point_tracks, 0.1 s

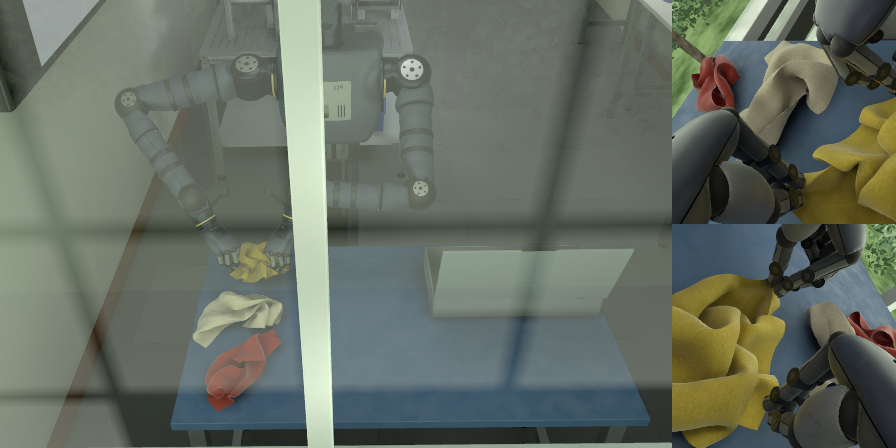R -292 115 1895, 4 81 59, 78 35 -53, 0, tips 15 41 124, 24 48 125, 6 50 125, -10 41 64, -21 39 57. L -158 118 1853, 2 80 60, 56 -51 66, 0, tips 15 -37 125, 24 -47 125, 5 -45 124, -10 -43 56, -22 -42 51. Base. Camera 1272, -2 -80 -60
0: (224.9, 229.6, 1.824)
1: (228.2, 262.6, 1.900)
2: (233.2, 265.3, 1.890)
3: (0.015, 0.041, 0.124)
4: (0.024, 0.048, 0.125)
5: (0.006, 0.050, 0.125)
6: (-0.010, 0.041, 0.064)
7: (-0.021, 0.039, 0.057)
10: (274.2, 231.6, 1.781)
11: (279.4, 264.2, 1.860)
12: (275.0, 268.2, 1.846)
13: (0.015, -0.037, 0.125)
14: (0.024, -0.047, 0.125)
15: (0.005, -0.045, 0.124)
16: (-0.010, -0.043, 0.056)
17: (-0.022, -0.042, 0.051)
base: (0.000, 0.000, 0.000)

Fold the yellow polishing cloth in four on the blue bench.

0: (224.6, 229.3, 1.825)
1: (228.0, 262.5, 1.900)
2: (233.7, 265.4, 1.889)
3: (0.014, 0.034, 0.124)
4: (0.026, 0.060, 0.127)
5: (0.006, 0.059, 0.126)
6: (-0.010, 0.041, 0.063)
7: (-0.021, 0.040, 0.058)
10: (274.1, 231.5, 1.781)
11: (279.4, 264.1, 1.860)
12: (274.9, 268.1, 1.846)
13: (0.019, -0.070, 0.111)
14: (0.019, -0.035, 0.119)
15: (0.005, -0.033, 0.117)
16: (-0.011, -0.043, 0.056)
17: (-0.021, -0.041, 0.051)
